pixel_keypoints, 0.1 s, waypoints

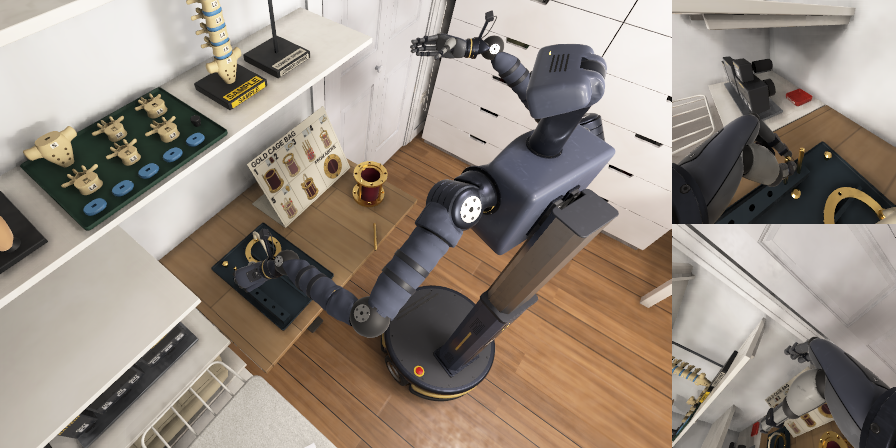R 296 -573 1237, -85 45 -27, -51 -65 56, 96, tips 15 -12 123, 21 106 124, 4 106 125, -13 107 122, -28 104 102. L -304 153 1218, -36 6 93, 83 -43 35, 1, tips 15 -31 125, 17 -51 125, 6 -43 70, -10 -40 62, -21 -39 56. Base. Camera 2058, 0 -57 -82

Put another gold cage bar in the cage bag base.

R616222501t500500500 L419550497418548497414549501t501493498i500502499m500500498r500499499l500499498 B500500500
